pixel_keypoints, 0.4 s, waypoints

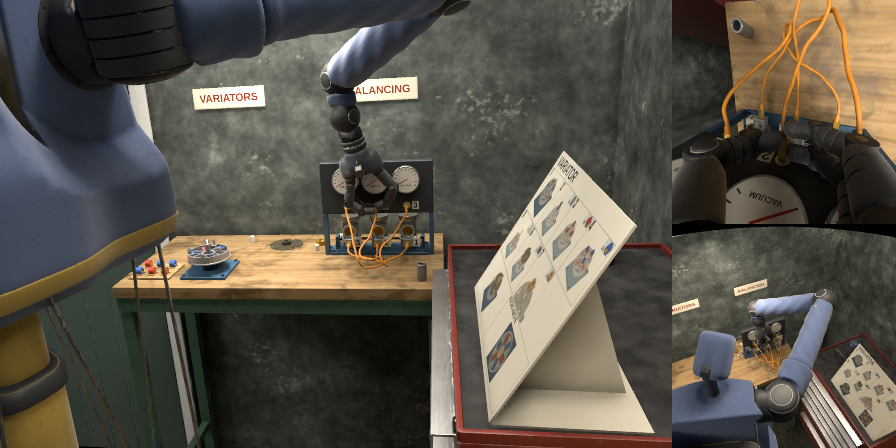R 106 -35 1566, 32 87 37, -94 24 24, 1, tips 0 -13 157, 15 9 160, -15 13 160. Base. Camera 579, -7 -95 -30

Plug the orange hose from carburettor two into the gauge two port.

R525417501548475497531482502t500488502i500513501m500513500 B500500501
